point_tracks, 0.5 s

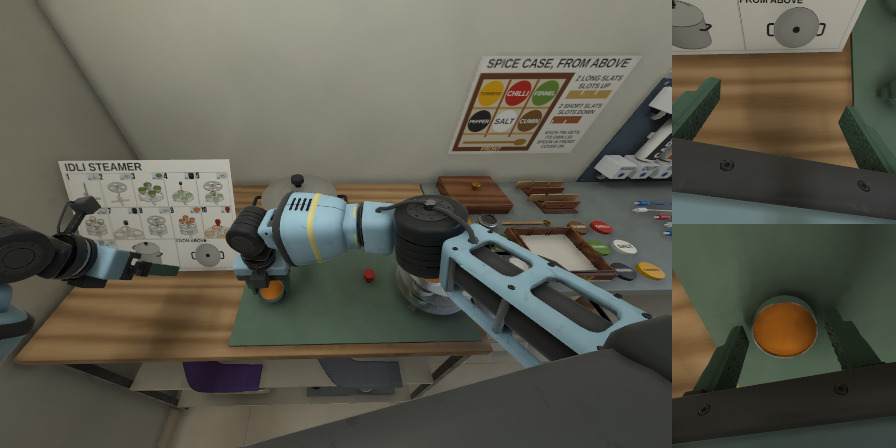R -159 160 593, 0 71 70, 100 0 1, 70. L -390 85 495, 12 26 96, 97 16 -17, 110. Base. Head -12 45. Camera 572, 0 -71 -71
0: (260.3, 258.3, 0.509)
1: (252.5, 287.9, 0.593)
2: (288.9, 287.6, 0.594)
10: (79.8, 256.6, 0.380)
11: (173.1, 270.2, 0.484)
12: (120.1, 258.1, 0.505)
base: (0.000, 0.000, 0.000)
head: (-0.211, 0.783)

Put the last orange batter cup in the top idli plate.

0: (260.5, 258.5, 0.510)
1: (257.8, 287.9, 0.594)
2: (283.9, 287.9, 0.594)
10: (79.9, 256.6, 0.380)
11: (173.1, 270.2, 0.484)
12: (120.1, 258.1, 0.505)
